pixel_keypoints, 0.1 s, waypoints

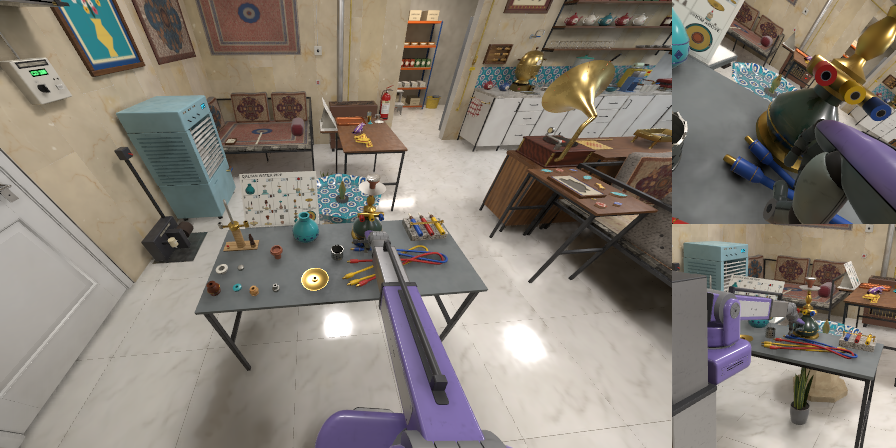R 147 111 1117, -11 66 74, 12 -73 67, 6, tips 18 30 104, 18 65 105, 6 36 87, -9 31 79, -18 32 70. Base. Camera 858, 0 -76 -65

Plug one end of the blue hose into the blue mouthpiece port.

R534511510528535514528532505t500500500i500500500m500500500r500501499l500500501 B500500500
